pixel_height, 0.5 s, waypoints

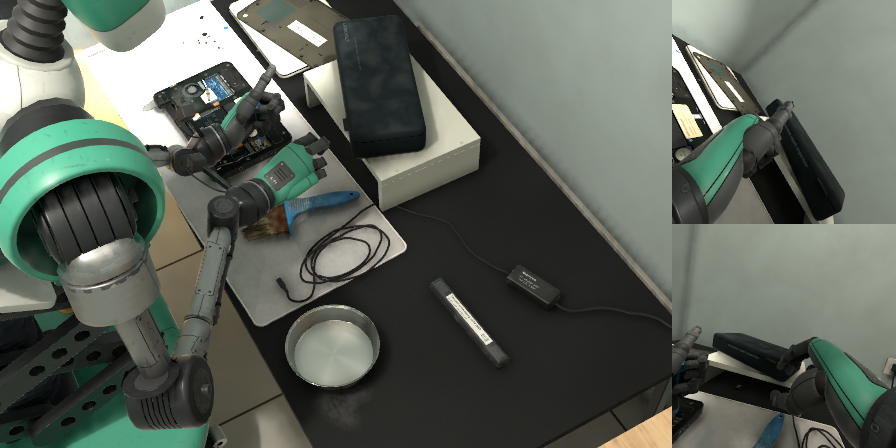R -126 1266 1110, 27 67 69, 73 -61 30, 32, tips 15 23 125, 24 70 125, 6 70 125, -10 40 66, -21 39 59. L -149 1283 1240, 100 -2 -6, -6 2 -100, 0, tips 67 -94 80, 23 -42 60, 6 -41 60, -12 -35 48, -29 -44 57. Camera 1412, -5 79 61, 100 6 0

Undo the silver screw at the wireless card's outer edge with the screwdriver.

R305156145500500500499t500500499i500500500l500500500 L289118128497543497500t498499500i500497496m500497496r500497500l500499499
